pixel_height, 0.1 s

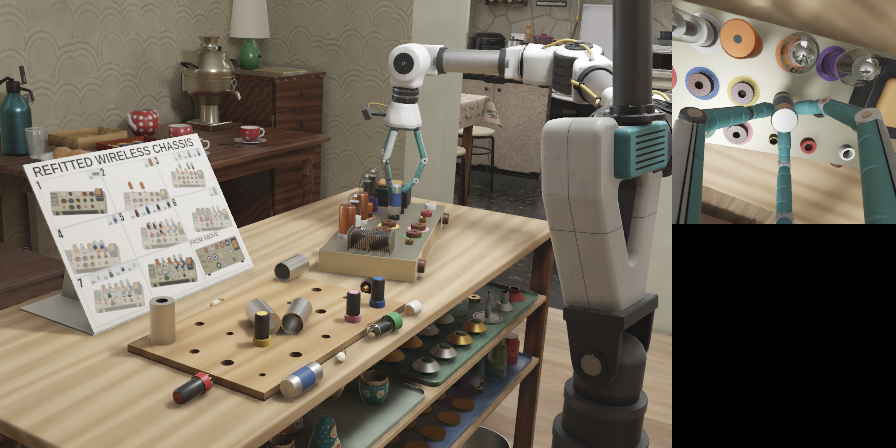R 152 424 1785, -5 100 4, 54 -1 84, 24, tips 0 -18 198, 17 9 199, -15 9 199. Base. Camera 548, 1 28 96, 100 -3 0

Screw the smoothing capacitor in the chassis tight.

R394187124497572504485t500514495i478490492m521487492 B500500500
